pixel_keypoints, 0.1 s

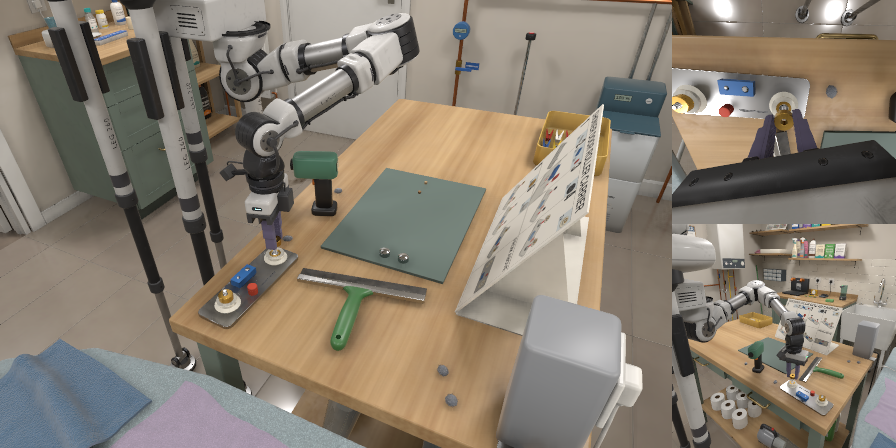R -124 28 931, 3 81 58, 22 -57 79, 25. Base. Camera 628, -3 -81 -58

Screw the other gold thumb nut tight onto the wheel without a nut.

R430444502436525513439516492 B500500500
